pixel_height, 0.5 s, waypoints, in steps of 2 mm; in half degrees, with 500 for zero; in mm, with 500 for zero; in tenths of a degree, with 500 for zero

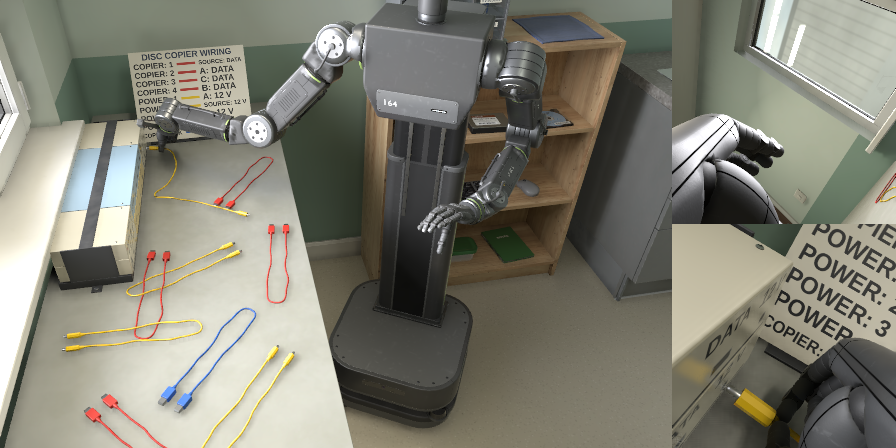R -534 956 1591, -25 97 -5, -19 0 98, 0, tips 15 31 91, 16 43 92, 6 38 53, -8 36 47, -18 35 43. L 220 848 1033, -54 49 -68, 50 84 21, 81, tips 13 10 103, 18 -89 104, 3 -90 105, -11 -90 102, -24 -88 86. Base. Camera 1783, 0 62 79, 100 -1 0

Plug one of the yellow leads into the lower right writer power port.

R158149414500500500501t503518489i504484487m500500500r500499500l500500500 L431238468 B500500500
